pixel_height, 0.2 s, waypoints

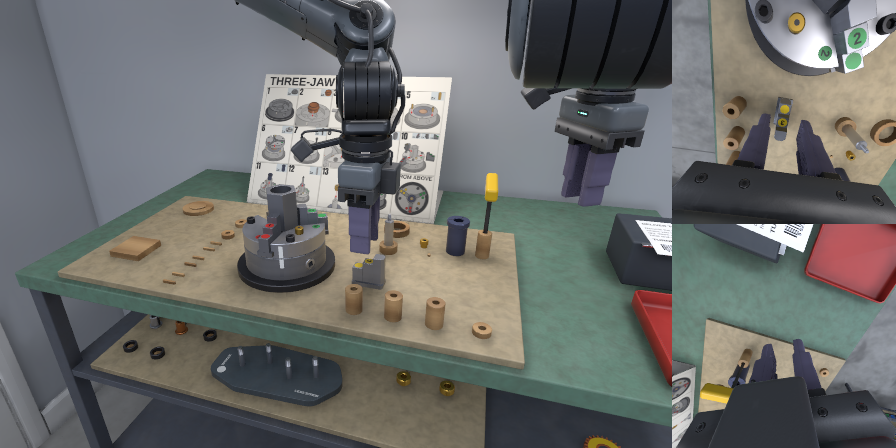R 330 222 553, 0 100 0, 20 0 -98, 24. L 35 293 567, 0 100 0, 33 0 94, 34. Base. Camera 382, -1 43 90, 100 2 0

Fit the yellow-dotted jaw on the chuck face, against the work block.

R582191161500499500500 L363249069 B500500500
